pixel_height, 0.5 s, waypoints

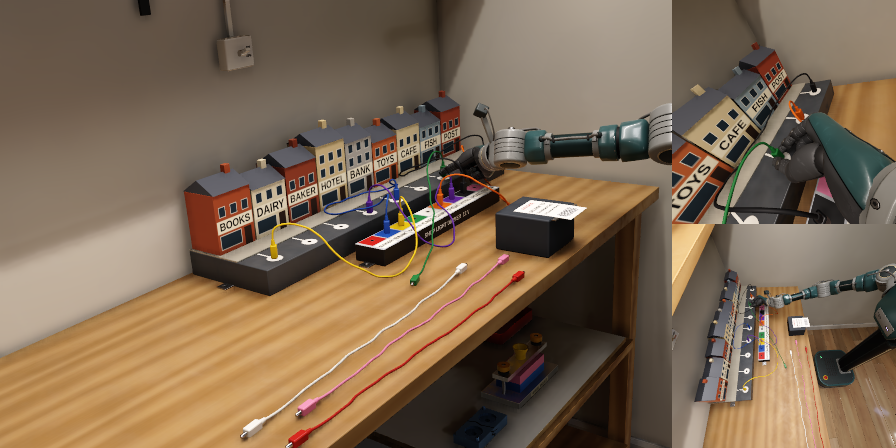R 222 482 1749, -80 46 38, 46 6 89, 0, tips 17 37 124, 17 58 126, 7 45 62, -10 43 56, -22 42 51. Base. Camera 550, -3 32 95, 100 8 0

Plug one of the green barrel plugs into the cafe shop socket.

R446175055501500502500t502533483i506465481m500500500r500500500l501500501 B500500501
